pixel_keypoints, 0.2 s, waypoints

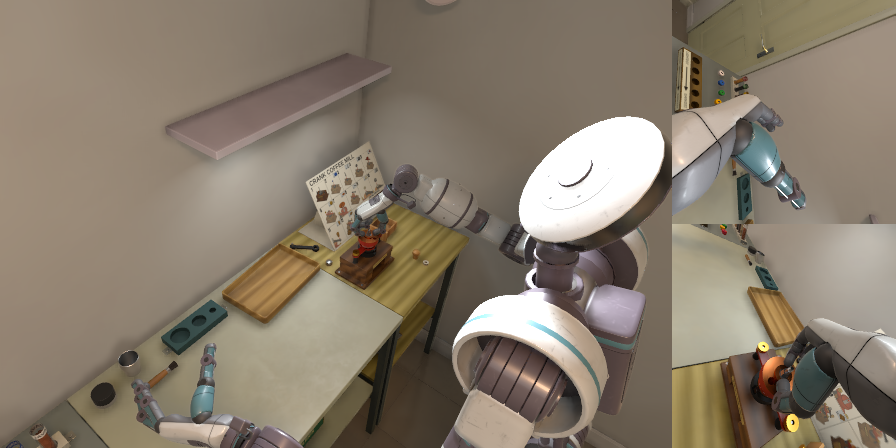R 115 38 1619, -4 78 63, -99 5 -13, 14, tips 24 33 134, 26 79 136, 9 54 93. L -298 273 834, -40 -67 63, 88 -46 6, 119, tips 21 14 152, 30 -130 154, 6 -130 154. Base. Camera 2001, 4 -78 -63

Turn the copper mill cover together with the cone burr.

R533475500533514500528515501t500503498i500498499m500500500 L352810500 B500500500
